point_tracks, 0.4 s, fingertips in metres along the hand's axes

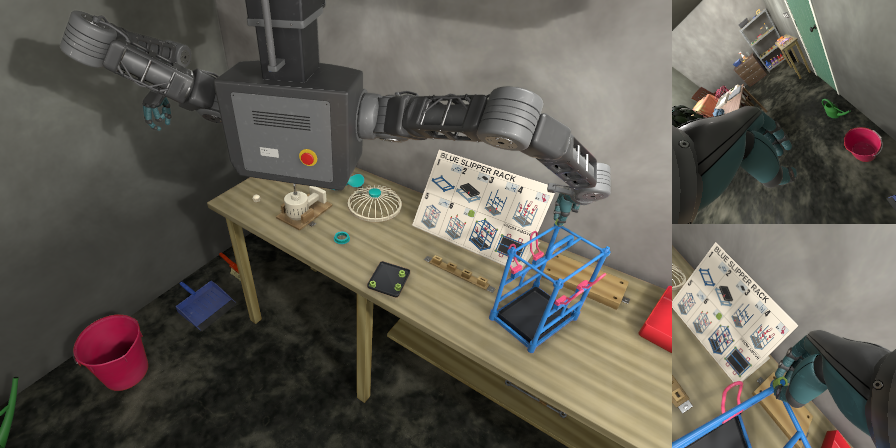R 631 -12 1232, 2 78 63, 35 -59 73, 11, tips 15 35 123, 24 59 125, 6 62 125, -11 42 56. L -566 -326 1421, 2 78 63, 56 -53 63, 26, tips 15 -26 124, 24 -68 126, 6 -67 125, -10 -40 66. Base. Camera 1078, -3 -78 -63
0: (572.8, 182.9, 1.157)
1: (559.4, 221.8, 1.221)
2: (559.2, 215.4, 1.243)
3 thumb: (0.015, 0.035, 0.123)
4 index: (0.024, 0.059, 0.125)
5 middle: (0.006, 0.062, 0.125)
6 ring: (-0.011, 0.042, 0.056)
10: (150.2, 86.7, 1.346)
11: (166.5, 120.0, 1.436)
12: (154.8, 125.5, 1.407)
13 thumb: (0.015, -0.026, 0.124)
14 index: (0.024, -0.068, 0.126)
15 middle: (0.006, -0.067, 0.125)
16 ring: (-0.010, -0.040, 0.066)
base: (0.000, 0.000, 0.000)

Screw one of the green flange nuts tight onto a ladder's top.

0: (572.4, 182.7, 1.156)
1: (556.1, 219.1, 1.229)
2: (561.7, 217.3, 1.234)
3 thumb: (0.016, 0.043, 0.121)
4 index: (0.023, 0.055, 0.124)
5 middle: (0.006, 0.057, 0.123)
10: (150.2, 86.7, 1.346)
11: (166.6, 119.9, 1.436)
12: (154.8, 125.4, 1.407)
13 thumb: (0.015, -0.025, 0.124)
15 middle: (0.006, -0.068, 0.125)
16 ring: (-0.010, -0.041, 0.065)
